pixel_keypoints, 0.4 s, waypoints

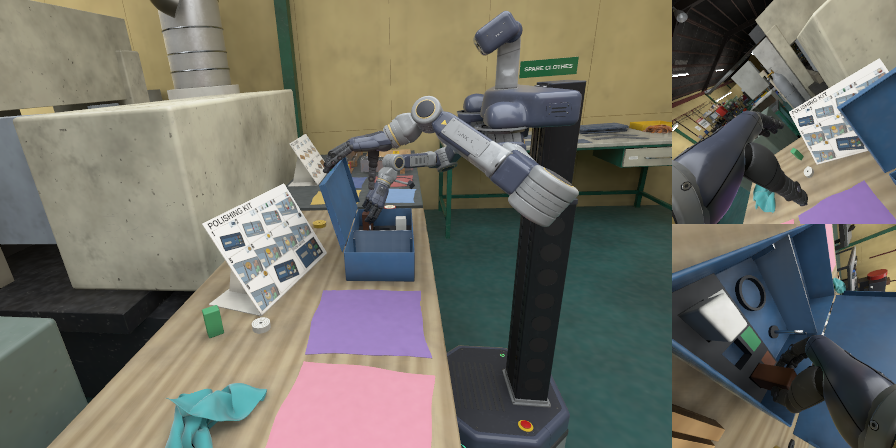R 133 -25 1523, -42 74 53, -17 51 -85, 25, tips 15 26 124, 24 67 125, 6 66 125, -10 43 56, -22 42 51. L 36 -120 968, -35 85 39, 92 39 -2, 96, tips 15 12 123, 21 -106 124, 4 -106 125, -13 -107 122, -28 -104 102. Base. Camera 603, -8 -93 -35

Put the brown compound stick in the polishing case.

R547455500533487496532492504t503517495i498489497m500493497r500500500l501499501 L531361500 B500500500
